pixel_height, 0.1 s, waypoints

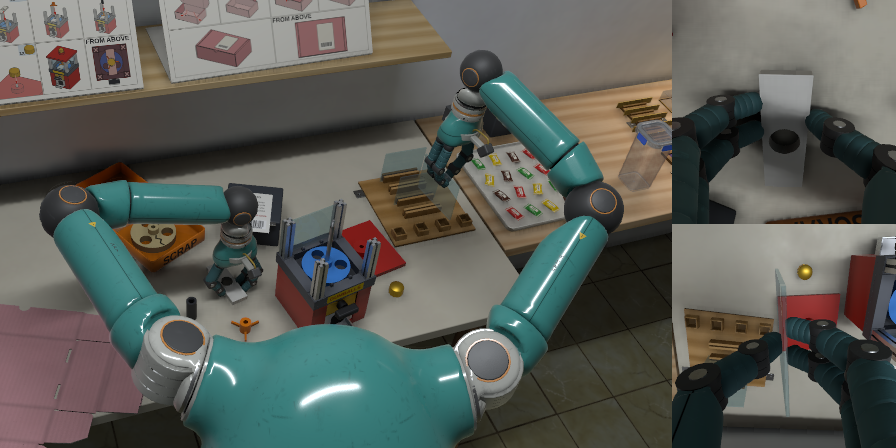R 329 1025 1178, -6 100 -4, -83 -7 -55, 0, tips 0 -8 145, 12 7 146, -12 7 146. L -57 1300 1100, -2 100 3, -84 0 -54, 29, tips 0 24 145, 12 -23 146, -12 -22 146. Base. Camera 1318, 8 70 70, 99 -12 0

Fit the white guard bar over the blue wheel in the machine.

R444175293500501500500t500515493i500489495m500486493 L232272068500500501486t500484495i500513496m500512496 B500500500
